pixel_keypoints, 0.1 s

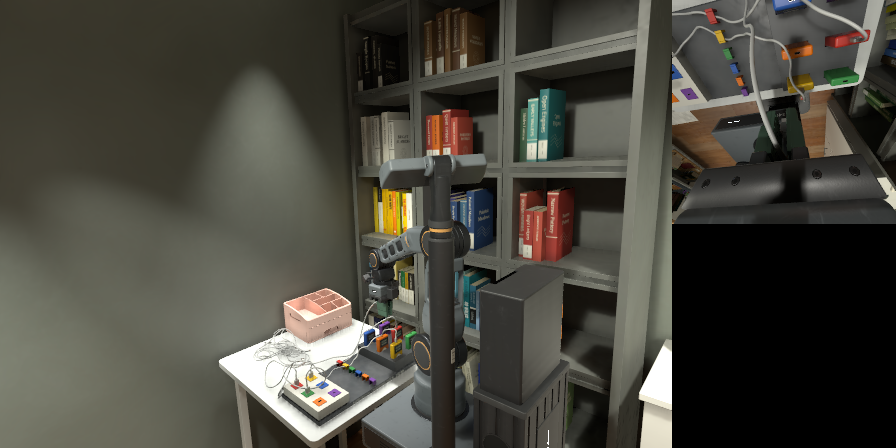R 168 299 1306, 7 98 17, 74 -16 65, 10. Base. Camera 762, -6 -98 -18

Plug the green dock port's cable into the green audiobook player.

R556576521556627523560625518 B500500500
